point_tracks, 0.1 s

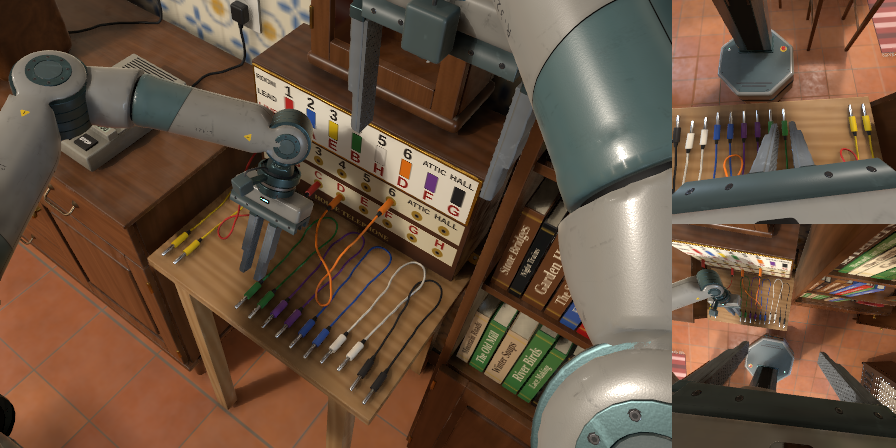R 81 -70 521, -3 61 79, 80 49 -35, 128. L -145 78 1005, -28 82 50, -84 -46 27, 20. Base. Camera 917, 3 -61 -79
0: (448.2, 30.8, 0.427)
1: (358.1, 112.5, 0.547)
2: (497.1, 183.7, 0.495)
10: (267.8, 210.6, 0.944)
11: (243.5, 261.7, 1.010)
12: (261.6, 272.5, 0.999)
base: (0.000, 0.000, 0.000)

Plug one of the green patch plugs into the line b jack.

0: (448.1, 31.0, 0.426)
1: (358.0, 112.7, 0.547)
2: (497.0, 184.0, 0.495)
10: (268.5, 217.2, 0.958)
11: (243.5, 267.3, 1.022)
12: (260.1, 279.0, 1.008)
